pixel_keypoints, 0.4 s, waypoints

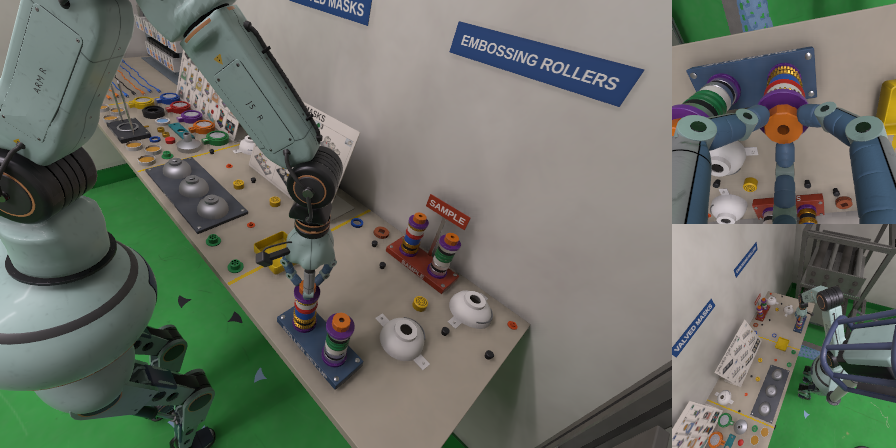R -57 120 661, -10 76 64, -5 -65 76, 28, tips 0 -22 146, 19 10 147, -19 12 147. Base. Camera 678, 11 -76 -65

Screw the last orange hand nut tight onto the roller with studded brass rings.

R475523499466594513478582486t500515495i481491490m517487491 B500500500
